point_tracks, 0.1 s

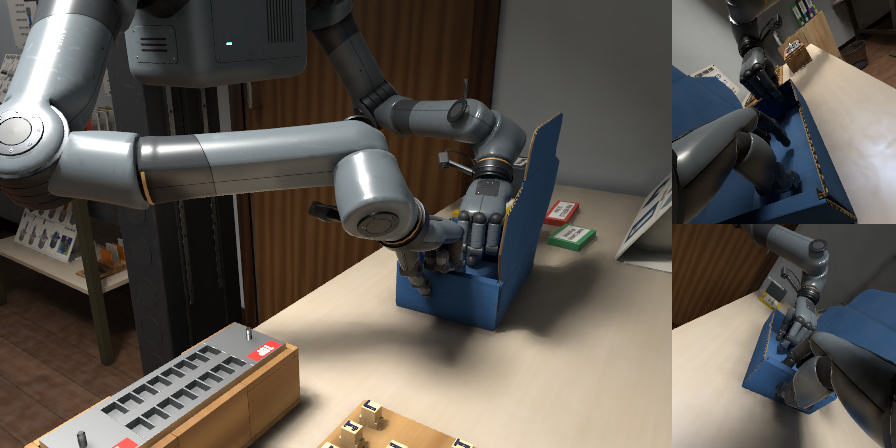R 125 81 733, 17 84 51, 65 -49 59, 0, tips 15 39 122, 24 56 124, 6 46 64, -14 43 57. L 211 61 852, -5 98 18, 35 -15 92, 23, tips 17 -19 124, 26 -74 125, 6 -44 75, -13 -40 66. Base. Camera 376, -1 -94 -34
0: (419.0, 206.5, 0.671)
1: (423.0, 286.3, 0.727)
2: (431.0, 278.2, 0.738)
3: (0.015, 0.039, 0.122)
4: (0.024, 0.056, 0.124)
5: (0.006, 0.046, 0.064)
6: (-0.014, 0.043, 0.057)
10: (476.1, 186.0, 0.830)
11: (470.3, 258.5, 0.872)
12: (467.0, 264.5, 0.832)
13: (0.017, -0.019, 0.124)
14: (0.026, -0.074, 0.125)
15: (0.006, -0.044, 0.075)
16: (-0.013, -0.040, 0.066)
base: (0.000, 0.000, 0.000)

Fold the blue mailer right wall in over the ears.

0: (423.3, 204.3, 0.676)
1: (423.8, 286.0, 0.727)
2: (431.9, 278.6, 0.739)
3: (0.020, 0.061, 0.113)
4: (0.023, 0.035, 0.113)
5: (0.006, 0.045, 0.064)
6: (-0.013, 0.043, 0.056)
10: (475.8, 192.9, 0.837)
11: (469.7, 264.4, 0.881)
12: (465.9, 271.2, 0.835)
13: (0.015, -0.013, 0.125)
16: (-0.013, -0.040, 0.067)
